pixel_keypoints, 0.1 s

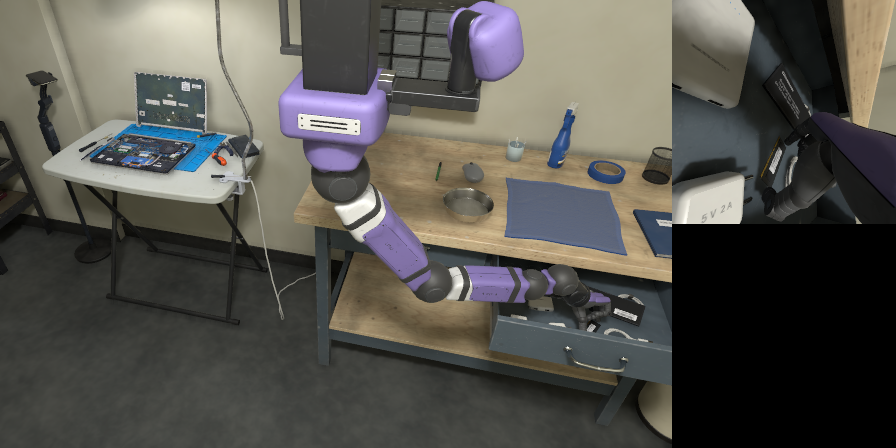R 687 277 1331, 32 91 25, 72 -40 56, 39, tips 15 8 120, 15 91 122, 7 34 79, -8 30 70, -18 31 62. Base. Camera 1042, 0 -79 -61

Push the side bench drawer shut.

R744588494748657493759637496t502497501i500500500m499502507r500500506l500501507 B500500500
